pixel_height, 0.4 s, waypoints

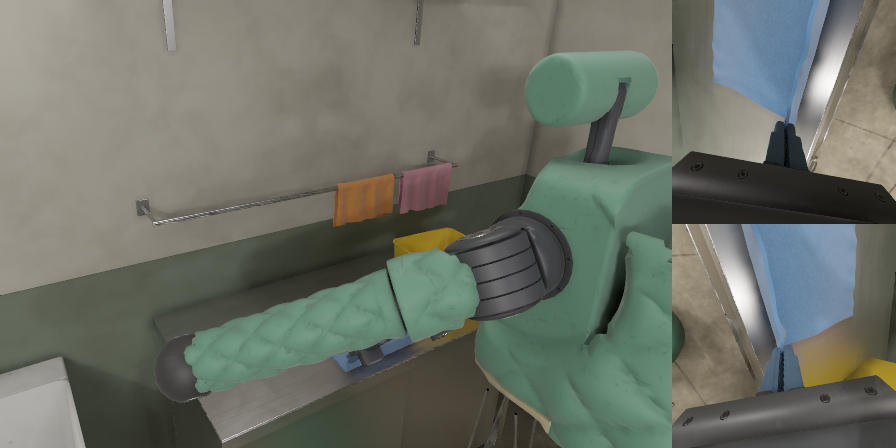R 266 885 1242, -29 84 46, -46 -54 70, 3. L 68 885 1121, -29 84 46, 45 54 -71, 2. Base. Camera 948, 1 40 92, 100 -3 0

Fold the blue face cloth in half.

R411317093488500493497 L345340094488500492498 B500500500
